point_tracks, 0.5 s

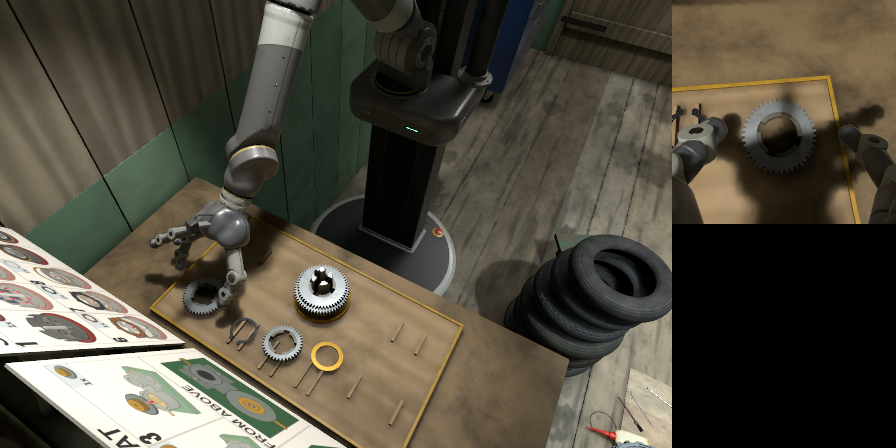R -275 113 916, -43 85 29, -76 -52 39, 111, tips 0 -69 176, 30 124 157, 0 66 178, -30 125 157. Camera 861, 2 -63 -77
0: (221.8, 228.2, 0.880)
1: (222.3, 296.4, 0.890)
2: (181.3, 260.4, 0.941)
3: (0.000, -0.069, 0.176)
4: (0.030, 0.124, 0.157)
5: (0.000, 0.066, 0.178)
6: (-0.030, 0.125, 0.157)

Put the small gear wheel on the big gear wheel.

0: (225.3, 242.2, 0.909)
1: (224.6, 307.2, 0.920)
2: (186.7, 273.4, 0.968)
3: (0.000, -0.065, 0.176)
5: (0.000, 0.063, 0.178)
6: (-0.030, 0.124, 0.157)
